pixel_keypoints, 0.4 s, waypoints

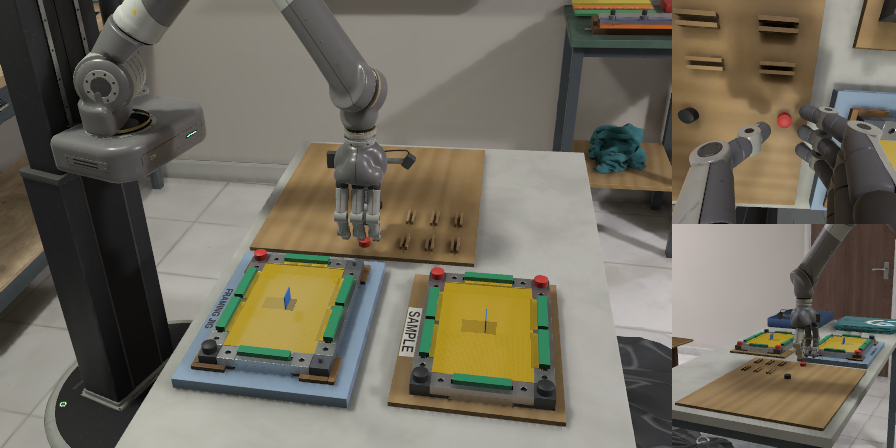R 54 -2 1437, 5 86 50, -20 50 -84, 35, tips 0 -30 176, 30 28 178, 0 28 178, -30 28 178. Camera 782, -5 -86 -50

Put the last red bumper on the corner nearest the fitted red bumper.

R525431507529500508525523505t500501500i500500500m500501500r500500500
